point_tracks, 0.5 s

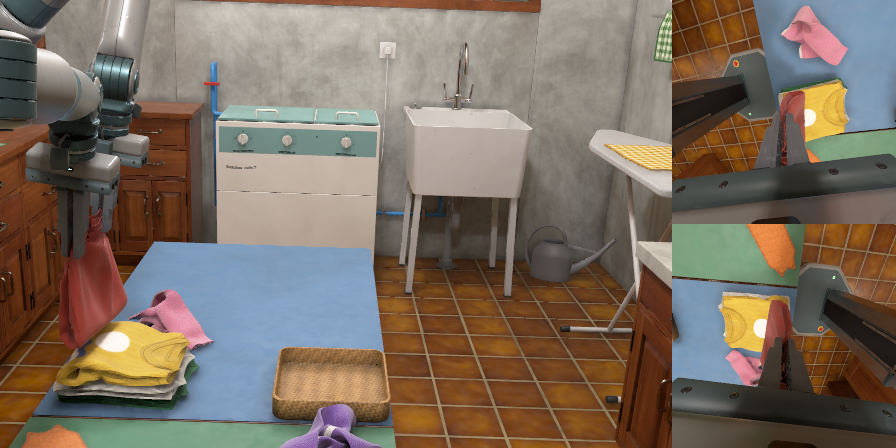R -422 39 1242, -16 87 46, -98 -18 0, 8. L -415 -1 1368, -17 94 30, 98 18 1, 7. Base. Camera 1476, 3 -95 -30
0: (72.4, 180.1, 1.186)
1: (80.7, 248.8, 1.242)
2: (63.8, 245.7, 1.242)
10: (106.1, 157.2, 1.332)
11: (108.0, 223.9, 1.368)
12: (92.9, 221.2, 1.368)
base: (0.000, 0.000, 0.000)

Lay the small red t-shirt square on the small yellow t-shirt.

0: (75.2, 189.6, 1.190)
1: (75.5, 256.7, 1.245)
2: (60.7, 252.7, 1.244)
10: (106.5, 163.7, 1.334)
11: (102.0, 229.5, 1.370)
12: (87.3, 225.5, 1.369)
